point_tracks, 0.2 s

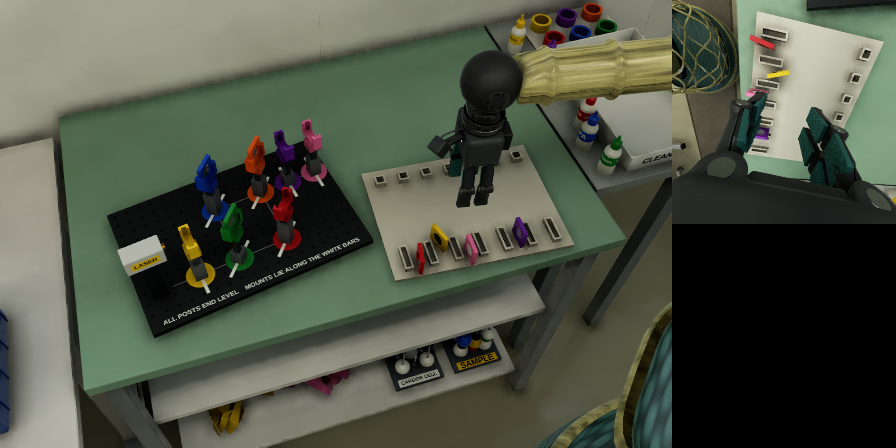R 224 -70 1146, 2 57 82, -11 -81 57, 54. Camera 1849, -1 -58 -81
0: (478.0, 133.6, 1.048)
1: (472.3, 199.1, 1.125)
2: (462.3, 164.9, 1.167)

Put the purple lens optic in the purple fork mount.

0: (504.7, 148.5, 1.069)
1: (498.4, 211.6, 1.146)
2: (485.8, 177.7, 1.188)
